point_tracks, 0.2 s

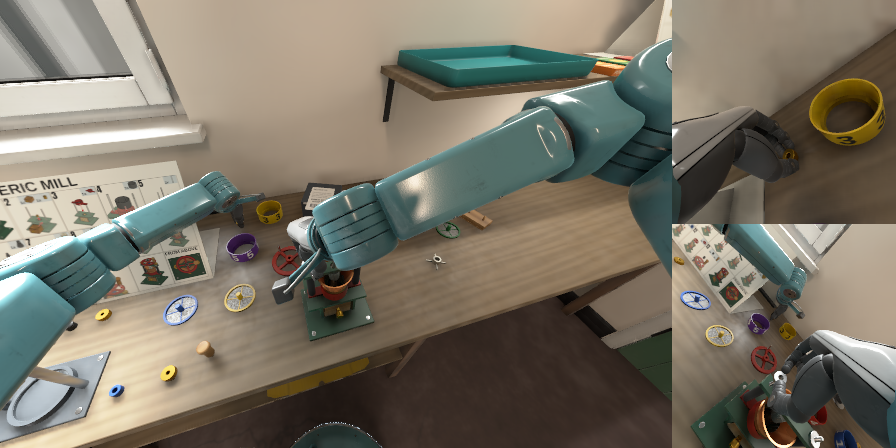R -52 76 421, -2 68 73, -51 -64 58, 6, tips 18 31 107, 19 60 108, 7 46 63. L -308 -8 717, -1 70 71, 51 61 -60, 14, tips 15 -34 124, 24 -62 125, 6 -62 125. Base. Head 0 45. Camera 523, 0 -71 -71
0: (301.6, 219.2, 0.333)
1: (310.4, 269.0, 0.413)
2: (304.2, 258.5, 0.429)
3: (0.018, 0.031, 0.107)
4: (0.019, 0.060, 0.108)
5: (0.007, 0.046, 0.063)
10: (226.1, 190.4, 0.631)
11: (240.2, 223.9, 0.707)
12: (237.6, 217.5, 0.727)
13: (0.015, -0.034, 0.124)
14: (0.024, -0.062, 0.125)
15: (0.006, -0.062, 0.125)
base: (0.000, 0.000, 0.000)
head: (0.001, 0.785)

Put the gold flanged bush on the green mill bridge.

0: (301.8, 218.4, 0.335)
1: (309.8, 266.8, 0.416)
2: (305.1, 259.0, 0.428)
3: (0.019, 0.039, 0.102)
4: (0.020, 0.049, 0.102)
5: (0.007, 0.046, 0.062)
10: (226.1, 190.4, 0.631)
11: (239.7, 222.6, 0.710)
12: (238.1, 218.7, 0.723)
13: (0.015, -0.042, 0.122)
14: (0.024, -0.060, 0.124)
15: (0.006, -0.058, 0.124)
